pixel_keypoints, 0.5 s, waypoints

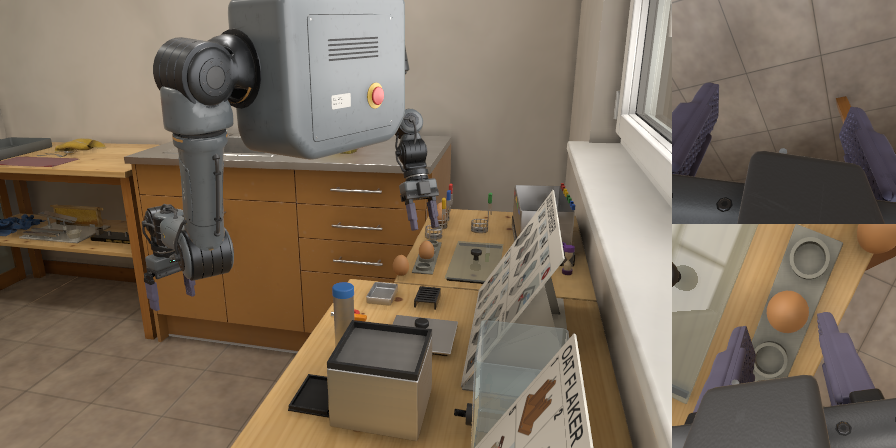R 244 2 1595, 15 98 -10, -96 12 -25, 50. L -417 188 1476, 4 95 31, 68 -26 69, 94. Base. Camera 613, -4 -95 -31

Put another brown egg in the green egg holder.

R582467499600528499577533499 L331543500 B500500500
